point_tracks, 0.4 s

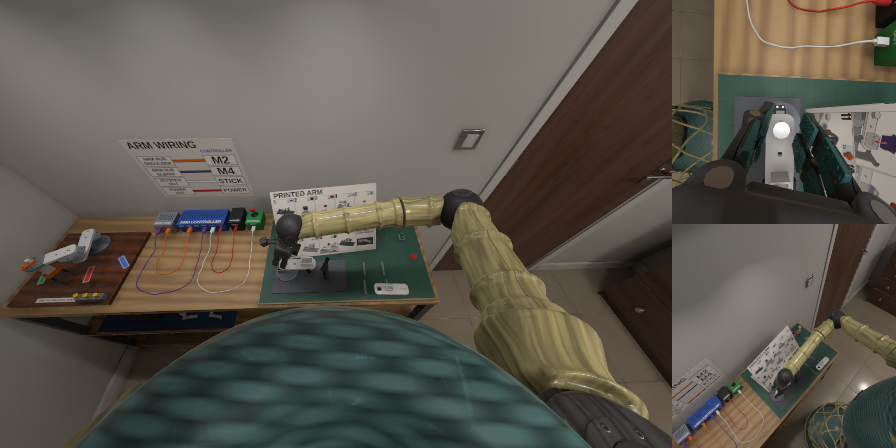R -206 131 851, -31 52 80, 22 -78 59, 36. Head 4 52. Camera 883, 0 -61 -79
0: (284.9, 243.4, 0.755)
1: (278.1, 264.0, 0.835)
2: (283.5, 251.2, 0.868)
head: (0.067, 0.916)

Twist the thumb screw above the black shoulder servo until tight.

0: (276.8, 240.9, 0.757)
1: (279.5, 264.5, 0.835)
2: (282.1, 251.3, 0.869)
head: (0.069, 0.915)
